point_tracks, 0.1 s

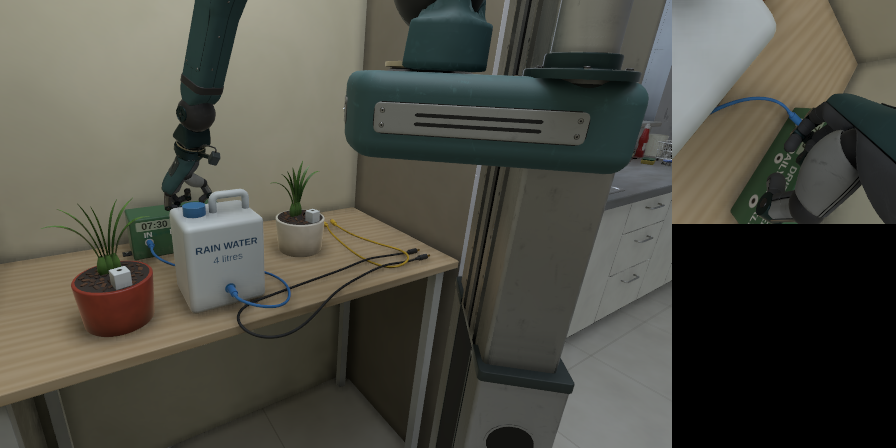R -340 -42 957, 22 63 75, -89 45 -11, 16, tips 17 25 106, 17 69 108, 7 44 74. Base. Camera 466, 4 -93 -35
0: (168.0, 169.6, 0.867)
1: (201.7, 202.4, 0.959)
2: (187.9, 209.0, 0.955)
3: (0.017, 0.025, 0.106)
4: (0.017, 0.069, 0.108)
5: (0.007, 0.044, 0.074)
base: (0.000, 0.000, 0.000)

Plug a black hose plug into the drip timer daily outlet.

0: (192.5, 165.4, 0.880)
1: (224.7, 200.6, 0.963)
2: (210.7, 205.9, 0.964)
3: (0.017, 0.025, 0.107)
